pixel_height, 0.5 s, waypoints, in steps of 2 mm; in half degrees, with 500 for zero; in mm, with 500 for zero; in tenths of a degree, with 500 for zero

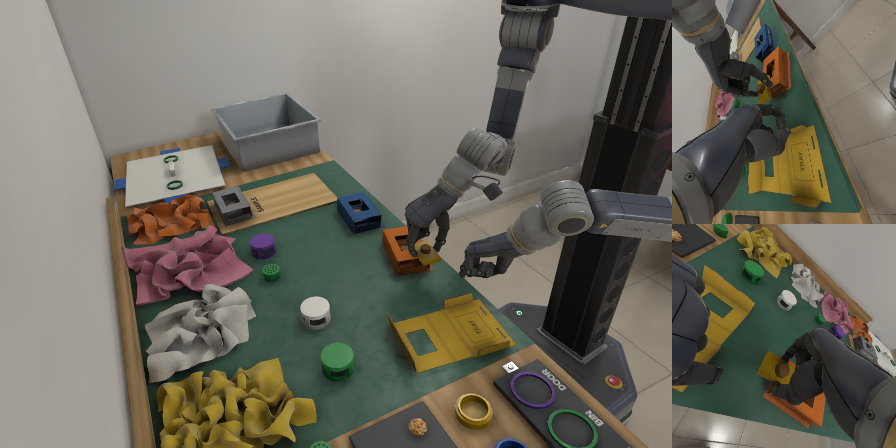R 152 624 813, 0 100 0, -96 0 -29, 22, tips 15 22 124, 15 72 125, 7 46 63, -10 43 56, -22 42 51. L 245 632 690, -16 96 -21, 61 -7 -79, 0, tips 33 -78 95, 28 -110 121, 5 -40 64, -10 -37 59, -22 -38 54. Base. Camera 1523, -4 56 83, 100 6 0

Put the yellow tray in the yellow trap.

R425248450500500500485t501513497i502487497m500499501r500500500l500500500 L484288446t500500500i500500500m500499500r500500500l500500500 B512628501
